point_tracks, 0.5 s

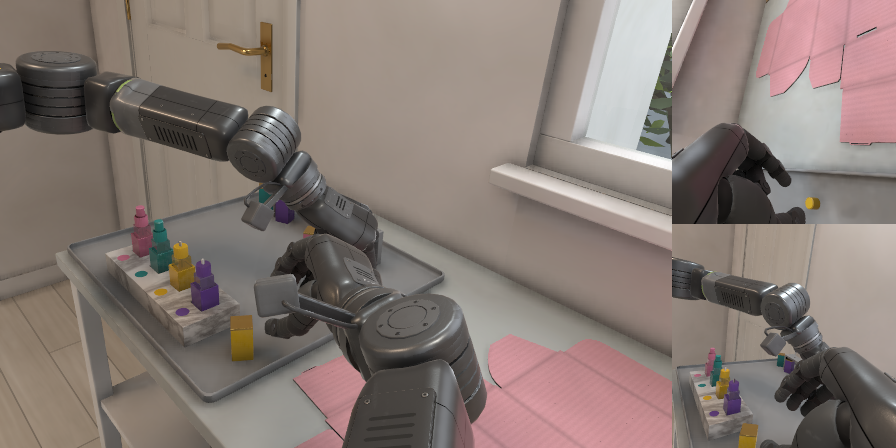R -55 76 550, -58 40 71, 12 -82 56, 36, tips 15 21 124, 21 72 125, 4 72 125, -12 73 122, -28 75 109. L 14 74 768, 0 75 66, -98 -13 14, 12, tips 15 -28 124, 15 -66 126, 6 -44 74, -10 -40 66, -22 -39 59. Base. Camera 472, 5 -90 -44
0: (352.1, 256.6, 0.465)
1: (274.2, 325.6, 0.535)
2: (284.5, 274.4, 0.566)
3: (0.015, 0.021, 0.124)
4: (0.021, 0.072, 0.125)
5: (0.004, 0.072, 0.125)
6: (-0.012, 0.073, 0.122)
7: (-0.028, 0.075, 0.109)
10: (346.3, 210.0, 0.690)
11: (333.7, 275.2, 0.771)
12: (356.1, 278.4, 0.766)
13: (0.015, -0.028, 0.124)
14: (0.015, -0.066, 0.126)
15: (0.006, -0.044, 0.074)
16: (-0.010, -0.040, 0.066)
17: (-0.022, -0.039, 0.059)
base: (0.000, 0.000, 0.000)

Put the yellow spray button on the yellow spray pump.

0: (351.8, 256.4, 0.465)
1: (273.9, 325.5, 0.535)
2: (284.3, 274.2, 0.566)
3: (0.015, 0.021, 0.125)
4: (0.021, 0.072, 0.126)
7: (-0.027, 0.075, 0.109)
10: (349.5, 213.3, 0.693)
11: (336.7, 277.9, 0.774)
12: (359.1, 281.0, 0.769)
14: (0.015, -0.065, 0.126)
15: (0.006, -0.044, 0.075)
